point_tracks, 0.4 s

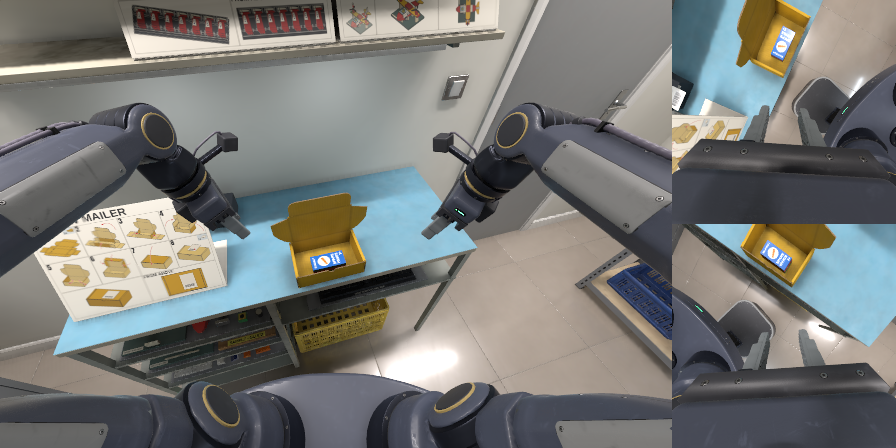R 192 1 511, -26 50 83, 58 -61 54, 40. L -193 1 510, 26 50 83, 59 60 -54, 40. Base. Head 0 49. Camera 747, 0 -66 -75
0: (476.2, 185.9, 0.412)
1: (427.1, 233.1, 0.495)
2: (438.5, 214.6, 0.527)
10: (193.0, 185.9, 0.411)
11: (242.6, 232.9, 0.494)
12: (230.9, 214.7, 0.526)
base: (0.000, 0.000, 0.000)
head: (-0.002, 0.849)

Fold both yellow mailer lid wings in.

0: (476.0, 185.7, 0.413)
1: (427.1, 232.9, 0.496)
2: (438.4, 214.4, 0.528)
10: (193.4, 185.6, 0.412)
11: (242.9, 232.6, 0.495)
12: (231.2, 214.4, 0.527)
base: (0.038, -0.068, 0.178)
head: (-0.003, 0.850)
